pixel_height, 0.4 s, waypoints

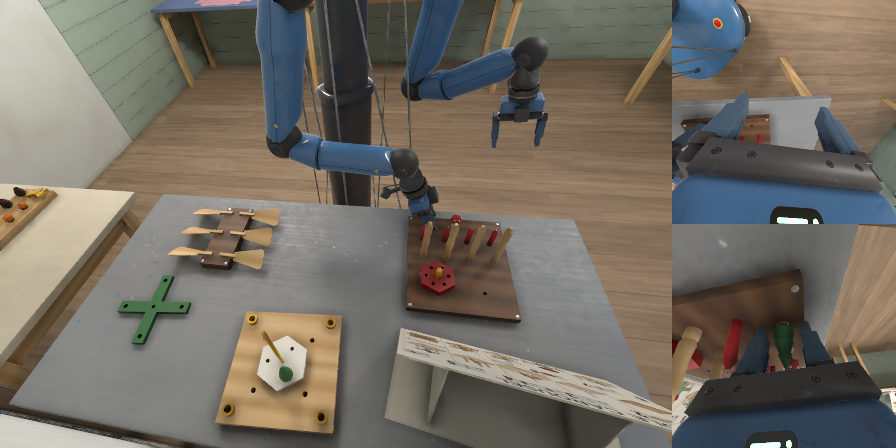R 220 701 599, 42 91 -7, 16 0 99, 45. L 459 548 744, 15 98 -13, 94 -18 -30, 94. Base. Camera 721, -6 76 65, 100 8 0

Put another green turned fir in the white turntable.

R430220019500500500460 L514140173 B500500500
